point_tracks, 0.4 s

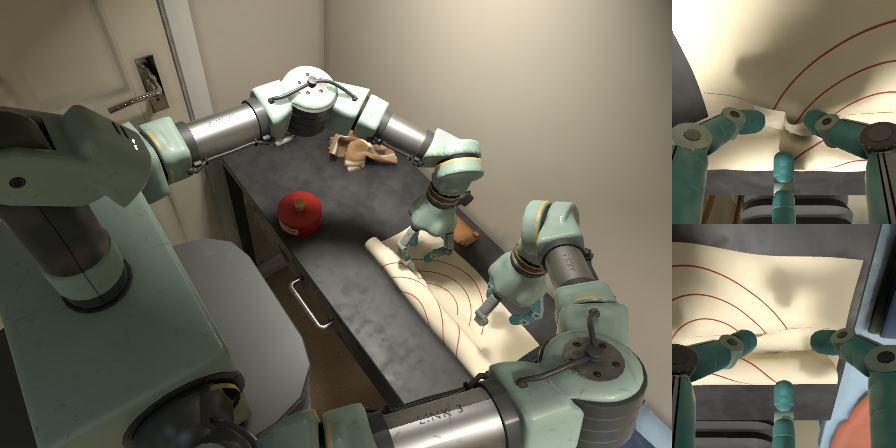R 292 157 900, -8 63 77, 7 77 -63, 49, tips 0 -33 146, 28 16 146, -28 16 147. L 166 55 1023, -19 68 71, 89 43 -18, 36, tips 0 26 147, 22 -13 147, -22 -13 146. Base. Camera 1732, 2 -60 -80
0: (520.3, 272.6, 0.807)
1: (491.0, 293.1, 0.922)
2: (501.6, 326.8, 0.878)
3: (0.000, -0.033, 0.146)
4: (0.028, 0.016, 0.146)
5: (-0.028, 0.016, 0.147)
10: (434.7, 209.0, 0.938)
11: (428.0, 255.7, 1.018)
12: (403.2, 243.8, 1.028)
13: (0.000, 0.026, 0.147)
14: (0.022, -0.013, 0.147)
15: (-0.022, -0.013, 0.146)
base: (0.000, 0.000, 0.000)

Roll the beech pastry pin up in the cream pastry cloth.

0: (520.4, 272.7, 0.807)
1: (491.1, 293.1, 0.921)
2: (501.6, 326.8, 0.878)
3: (0.000, -0.032, 0.146)
10: (437.1, 201.2, 0.914)
11: (437.0, 248.0, 0.997)
12: (406.8, 235.0, 1.012)
13: (0.000, 0.031, 0.147)
14: (0.027, -0.016, 0.147)
15: (-0.027, -0.016, 0.146)
